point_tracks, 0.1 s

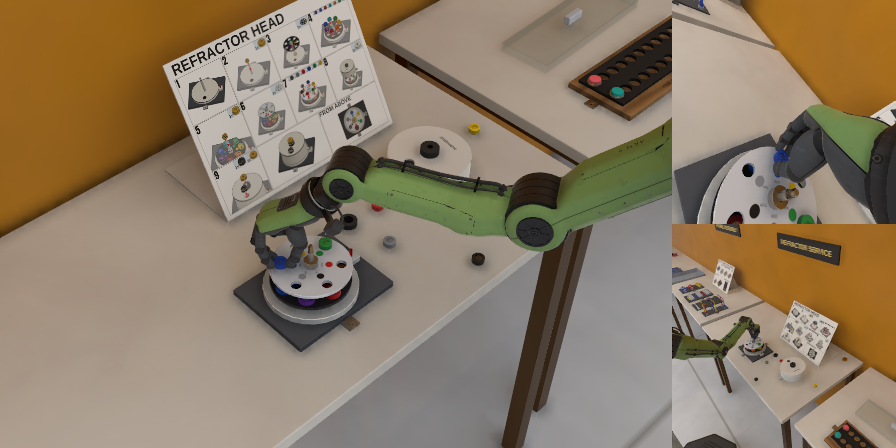R -90 58 1658, -2 72 69, -97 -17 15, 15, tips 15 31 124, 23 61 126, 6 62 125, -10 43 56. Base. Camera 1286, 1 -71 -70
0: (278.0, 204.8, 1.575)
1: (289.9, 260.6, 1.656)
2: (269.2, 256.9, 1.661)
3: (0.015, 0.031, 0.124)
4: (0.023, 0.061, 0.126)
5: (0.006, 0.062, 0.125)
6: (-0.010, 0.043, 0.056)
base: (0.000, 0.000, 0.000)

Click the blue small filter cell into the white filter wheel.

0: (279.4, 199.1, 1.585)
1: (286.7, 254.2, 1.666)
2: (275.0, 251.8, 1.670)
3: (0.017, 0.048, 0.119)
4: (0.022, 0.051, 0.123)
5: (0.006, 0.055, 0.122)
